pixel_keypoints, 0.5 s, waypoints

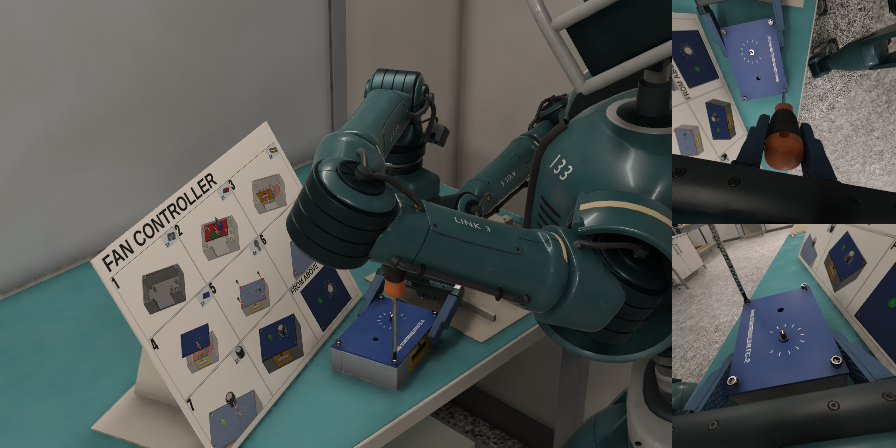R 89 140 1579, -45 74 -49, -87 -23 44, 100. L 75 35 1400, 2 88 48, 60 37 -71, 33. Base. Camera 1783, -2 -87 -49

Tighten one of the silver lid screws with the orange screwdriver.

R596550500597662502528631499 L557414500554548509561537493 B500500500
